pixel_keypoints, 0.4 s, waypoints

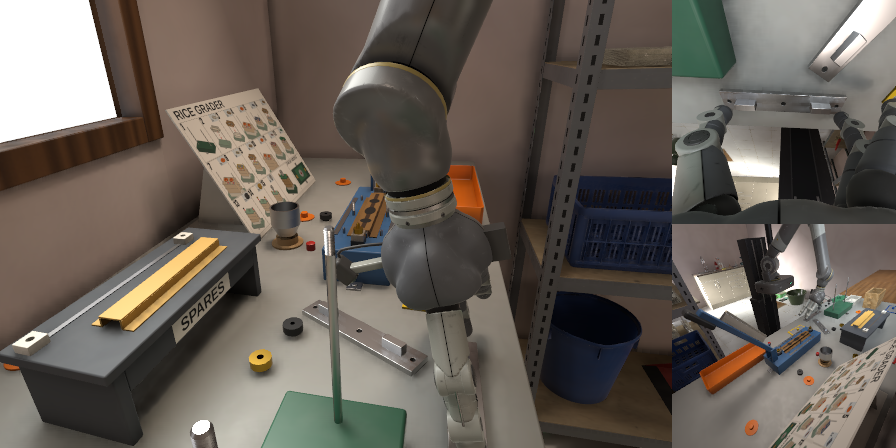R 133 149 426, 31 90 31, 24 -39 89, 143, tips 0 -84 177, 30 123 158, 0 82 179, -30 125 157. Base. Camera 356, -4 -92 -39

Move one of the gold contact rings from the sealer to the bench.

R594444565606652611620555522t500512499i500501499m500482499r500500500 B500500500
